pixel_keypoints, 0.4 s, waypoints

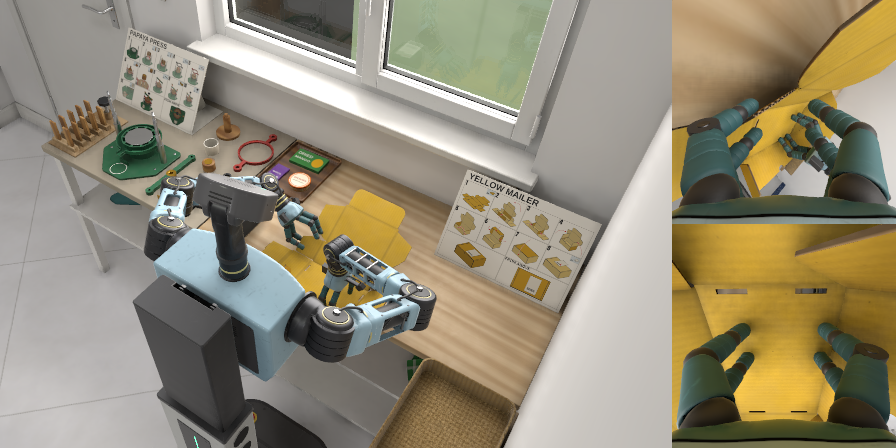R 4 223 1824, -2 69 73, -56 59 -58, 70, tips 19 -43 131, 19 43 131, -19 43 131, -19 -44 131. L -83 46 1925, 63 76 16, 71 -49 -50, 51, tips 18 33 131, 19 -34 131, -19 -33 131, -19 33 131. Base. Camera 1492, 3 -69 -72

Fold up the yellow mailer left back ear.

R501573503507597501493623504t500499499i500498501m500502501r500500500 L451475482483512483469525481t500500500i500501500m500500500r500500500 B500500500
